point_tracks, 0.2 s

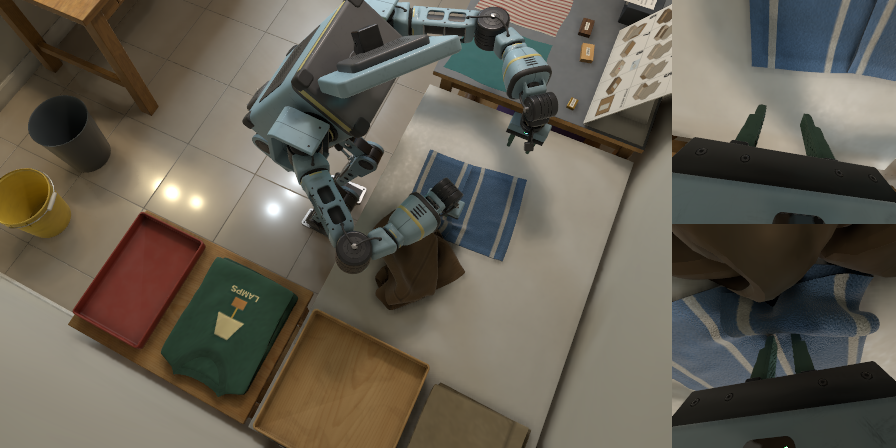R 334 -41 1645, 15 19 97, -89 -41 21, 21. L 568 -243 1622, 4 38 93, -88 -42 21, 49. Base. Camera 1543, -4 -37 -93
0: (443.3, 201.0, 1.529)
1: (447.3, 212.6, 1.641)
2: (435.1, 207.3, 1.649)
10: (530.0, 123.4, 1.510)
11: (507.7, 140.5, 1.629)
12: (529.0, 149.0, 1.614)
base: (0.000, 0.000, 0.000)

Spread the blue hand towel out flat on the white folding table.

0: (447.5, 199.9, 1.516)
1: (451.6, 213.3, 1.627)
2: (437.0, 206.9, 1.638)
10: (533.2, 125.7, 1.513)
11: (510.7, 142.6, 1.631)
12: (532.0, 151.1, 1.617)
